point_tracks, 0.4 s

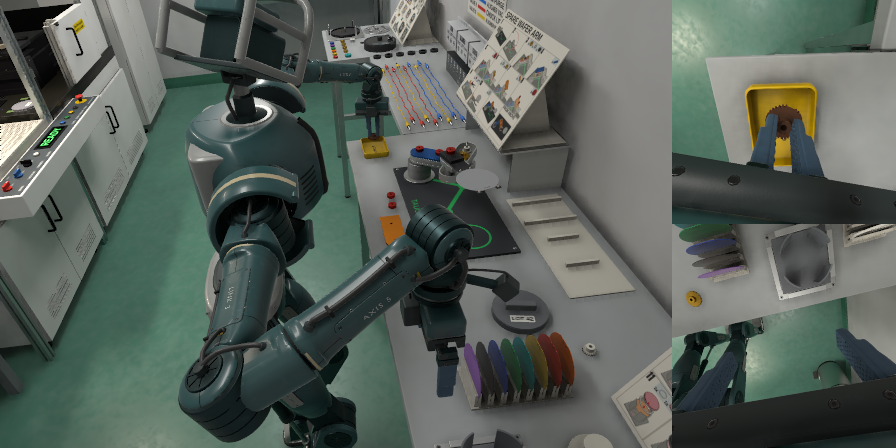R 139 180 699, 9 80 60, 8 59 -80, 110. L 131 -319 1721, 9 79 60, 98 3 -19, 16. Base. Camera 837, -9 -80 -60
0: (435.8, 290.1, 0.627)
1: (423.0, 316.5, 0.751)
2: (444.9, 390.7, 0.647)
10: (371.0, 98.5, 1.649)
11: (377.8, 131.1, 1.718)
12: (367.5, 131.2, 1.725)
base: (0.000, 0.000, 0.000)

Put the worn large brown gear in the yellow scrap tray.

0: (435.7, 290.2, 0.627)
1: (422.9, 316.6, 0.751)
2: (444.8, 390.8, 0.647)
10: (371.2, 108.0, 1.667)
11: (376.7, 139.9, 1.737)
12: (369.0, 139.9, 1.742)
